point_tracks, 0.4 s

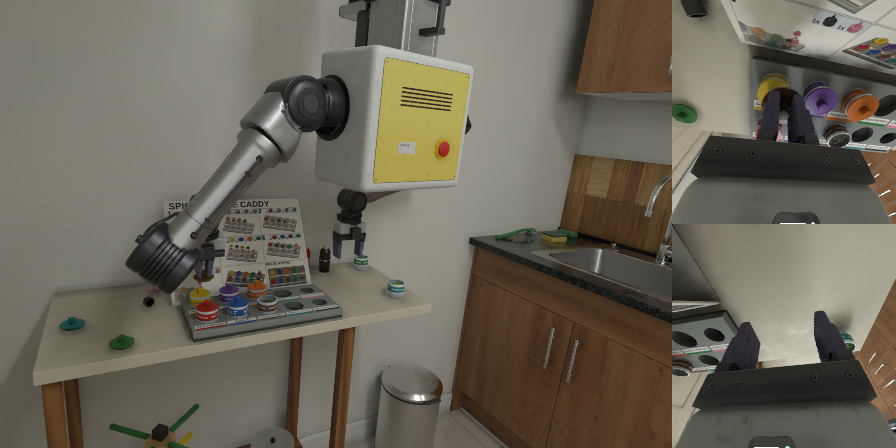R 38 93 1392, -7 97 24, 88 -5 47, 68. L -353 123 1136, -16 91 39, 88 -5 47, 14. Base. Camera 537, 8 -97 -24
0: (349.7, 215.8, 1.364)
1: (334.9, 252.7, 1.372)
2: (358.4, 250.5, 1.413)
10: (204.1, 228.4, 1.090)
11: (209.0, 268.5, 1.144)
12: (195.8, 269.8, 1.128)
base: (0.000, 0.000, 0.000)

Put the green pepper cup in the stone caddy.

0: (359.5, 210.2, 1.461)
1: (345.6, 244.6, 1.469)
2: (367.3, 242.8, 1.510)
10: (242.7, 232.5, 1.082)
11: (244.8, 272.9, 1.135)
12: (234.2, 274.0, 1.121)
